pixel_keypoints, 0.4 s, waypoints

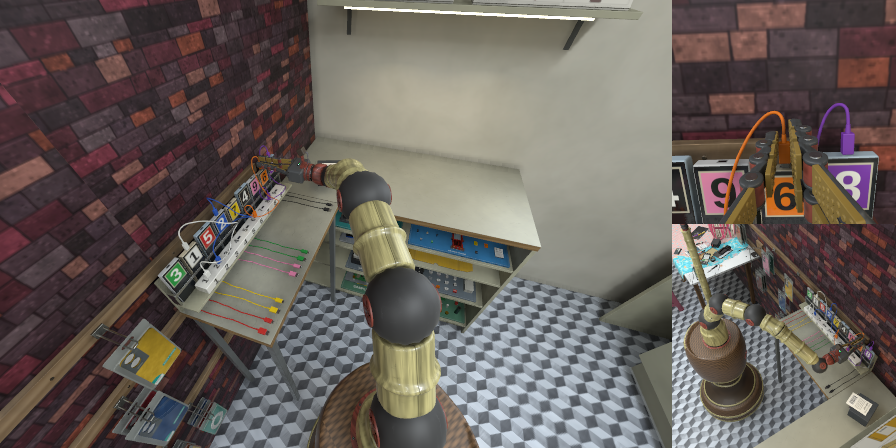R -277 -230 987, -95 -22 21, 30 -69 66, 11. Base. Camera 766, 0 -70 -72

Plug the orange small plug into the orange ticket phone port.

R455421507426416511429411504 B500500500
